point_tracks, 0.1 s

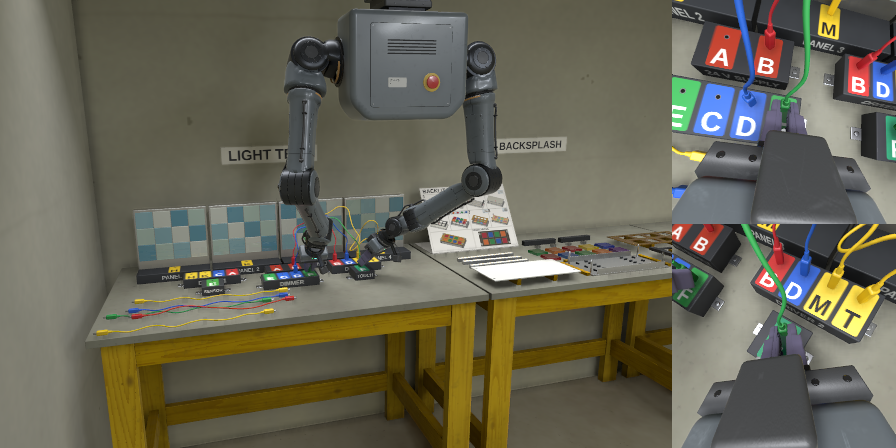R 101 138 1871, -55 63 54, 57 -18 80, 12. L -97 155 1817, -17 55 82, 96 -7 26, 12. Base. Camera 595, -2 -98 -21
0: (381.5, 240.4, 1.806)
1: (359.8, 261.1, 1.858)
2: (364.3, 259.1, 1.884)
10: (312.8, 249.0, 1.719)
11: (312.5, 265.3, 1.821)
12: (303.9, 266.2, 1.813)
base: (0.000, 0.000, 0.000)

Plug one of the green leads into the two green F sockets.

0: (381.6, 240.4, 1.806)
1: (359.0, 261.5, 1.853)
2: (365.2, 258.7, 1.888)
10: (312.8, 249.0, 1.719)
11: (314.5, 265.1, 1.823)
12: (301.9, 266.4, 1.811)
